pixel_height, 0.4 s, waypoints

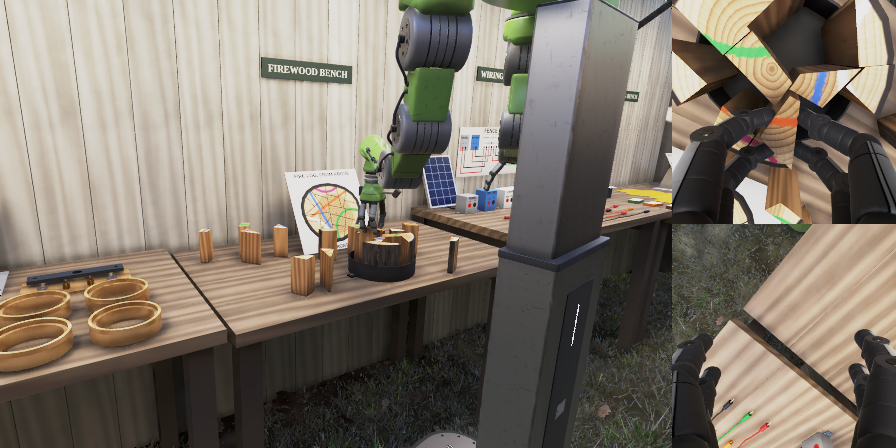R 623 233 1495, 0 100 -1, -97 0 22, 126, tips 18 -74 147, 18 74 147, -18 74 147, -18 -74 147. L 125 348 1326, 1 100 -1, -47 -1 -88, 17, tips 18 17 146, 18 -16 146, -18 -16 146, -18 15 146. Base. Camera 484, 1 25 97, 100 -2 0

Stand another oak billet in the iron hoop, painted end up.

R507187252i500500500m500500500r500500500 L371228133500499500502t500501500i500499500m500499500r500501500 B500500500
